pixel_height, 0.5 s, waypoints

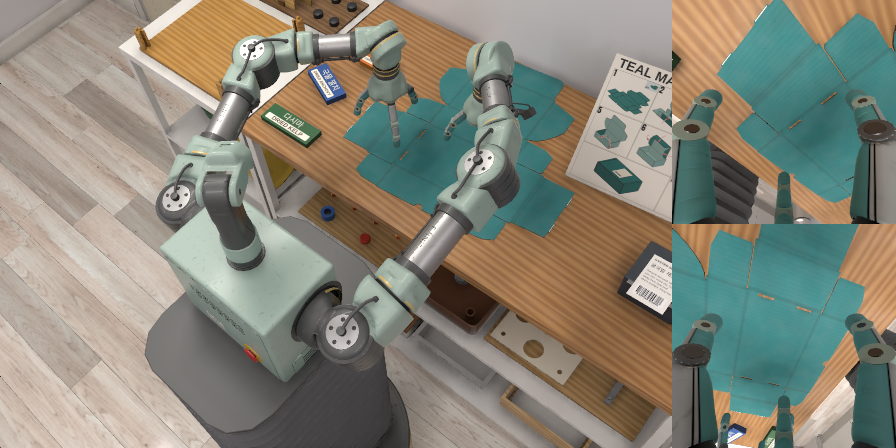R 191 1206 1010, 0 100 -1, -76 -1 -65, 142, tips 0 -82 147, 71 41 147, -71 41 147. L -15 1247 1144, -1 100 0, 77 1 64, 142, tips 0 82 147, 71 -41 147, -71 -41 147. Base. Camera 1346, -10 83 56, 99 12 0

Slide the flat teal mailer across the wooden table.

R493161044501476500500 L421128043501474499500 B500500500
